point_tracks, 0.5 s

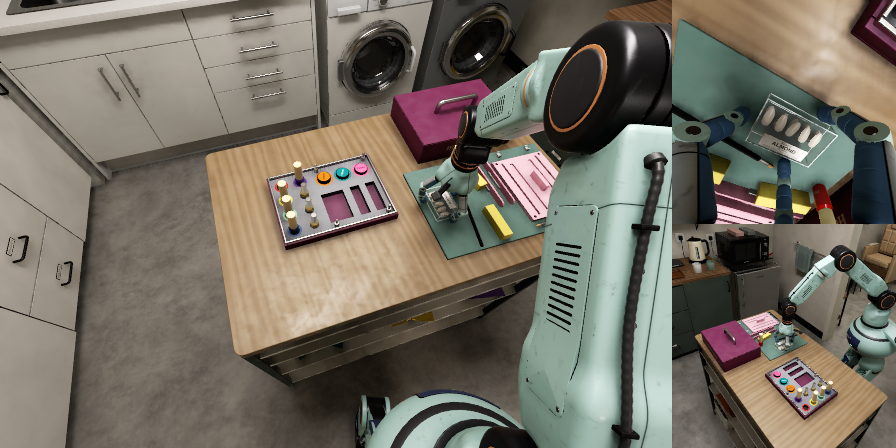R 280 -55 815, 0 52 85, -28 -82 50, 83, tips 0 -49 147, 43 25 147, -43 25 147. Base. Head 7 59. Camera 700, 0 -52 -85
0: (458.7, 171.0, 0.712)
1: (452.4, 218.0, 0.789)
2: (434.5, 186.6, 0.841)
3: (0.000, -0.049, 0.147)
4: (0.043, 0.025, 0.147)
5: (-0.043, 0.025, 0.147)
base: (0.000, 0.000, 0.000)
head: (0.124, 1.024)

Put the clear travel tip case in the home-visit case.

0: (458.7, 171.0, 0.713)
1: (450.9, 215.4, 0.793)
2: (435.8, 188.7, 0.837)
3: (0.000, -0.041, 0.147)
4: (0.036, 0.020, 0.147)
5: (-0.036, 0.021, 0.147)
